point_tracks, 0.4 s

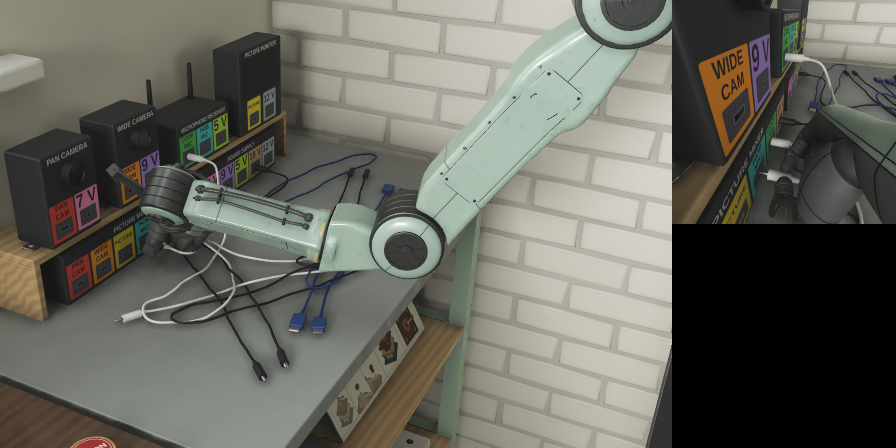R -297 40 1408, -48 61 62, 51 -38 77, 0, tips 22 42 129, 25 66 131, 8 54 76, -14 51 68. Base. Camera 707, 2 -89 -46
0: (186.7, 202.2, 1.333)
1: (156.7, 249.0, 1.400)
2: (164.6, 244.3, 1.415)
3: (0.022, 0.042, 0.129)
4: (0.025, 0.066, 0.131)
5: (0.008, 0.054, 0.076)
6: (-0.014, 0.051, 0.068)
base: (0.000, 0.000, 0.000)

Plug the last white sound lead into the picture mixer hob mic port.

0: (184.3, 201.4, 1.332)
1: (154.8, 248.0, 1.400)
2: (162.9, 243.3, 1.415)
3: (0.025, 0.062, 0.118)
4: (0.029, 0.047, 0.119)
6: (-0.014, 0.051, 0.067)
